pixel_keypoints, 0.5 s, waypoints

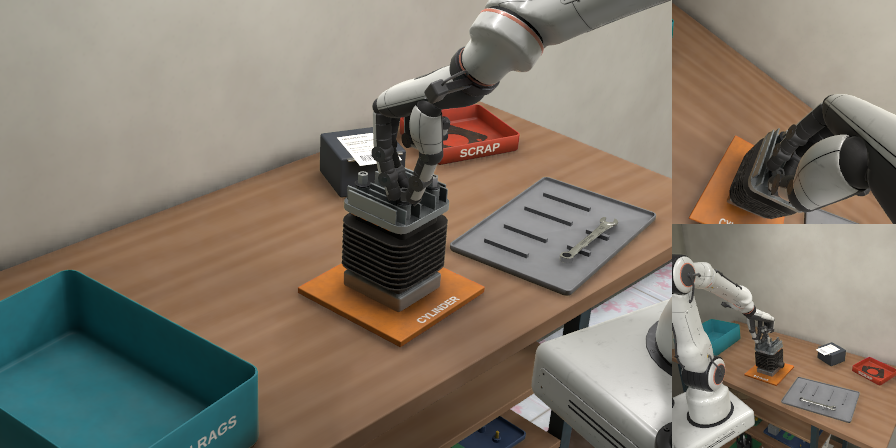R 95 -50 1517, -3 87 49, -68 -38 63, 4, tips 21 54 177, 34 77 179, 9 80 178, -14 57 94, -31 55 85. Base. Camera 904, 2 -87 -49

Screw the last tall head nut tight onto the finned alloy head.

R574324500572450499566440499t501510497i499496498m500495498r500500494l502502494 B500500500
